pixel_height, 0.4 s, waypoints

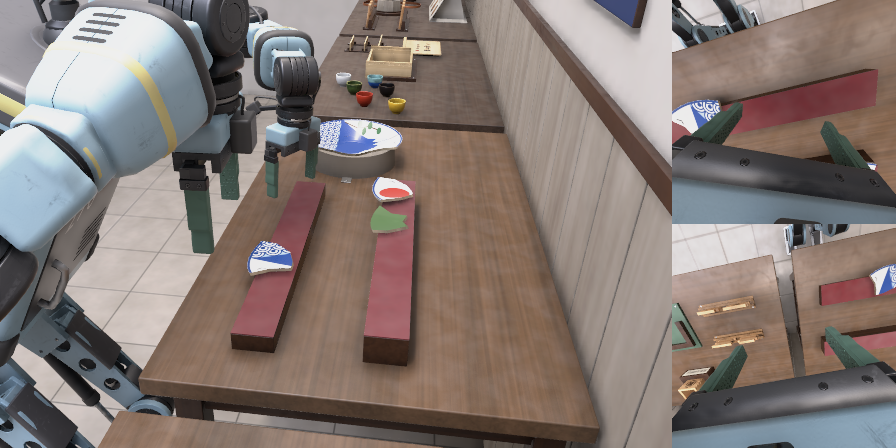R -124 317 588, 0 100 0, 7 0 100, 110. L -78 515 1092, -5 100 -1, 56 4 83, 110. Base. Camera 625, 1 49 87, 100 -2 0

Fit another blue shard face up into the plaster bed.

R216212308500500500500 L282206100498568496500 B499500500
